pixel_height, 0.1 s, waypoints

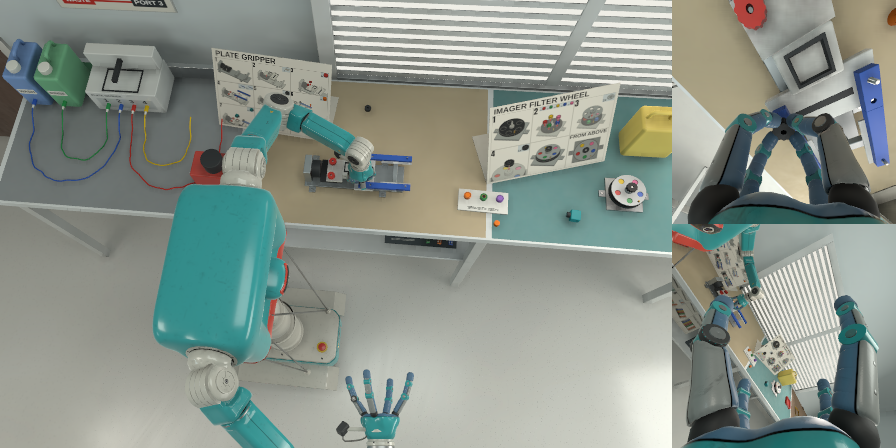R 19 1282 80, 0 7 100, 93 -36 3, 126, tips 0 -73 123, 72 0 123, 0 72 123, -72 0 123. L -18 1721 759, 0 100 0, -19 0 98, 18, tips 0 13 123, 14 0 122, 0 -18 123, -17 0 123. Base. Camera 1814, -6 94 33, 100 6 0

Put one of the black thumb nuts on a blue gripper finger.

R378378532 L360180090501500500486t499486492i482497489m496527484r526497484 B500500500
